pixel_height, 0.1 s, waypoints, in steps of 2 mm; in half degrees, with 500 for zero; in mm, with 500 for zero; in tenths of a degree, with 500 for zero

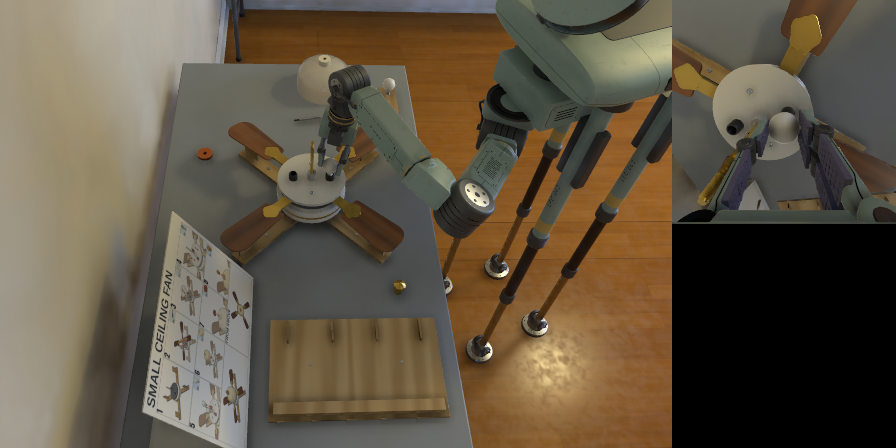R 44 1102 1035, -12 99 -1, 96 11 -24, 36. Base. Camera 2042, 4 79 61, 100 -5 0

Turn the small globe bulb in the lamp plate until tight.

R330161470496535499498 B500500500
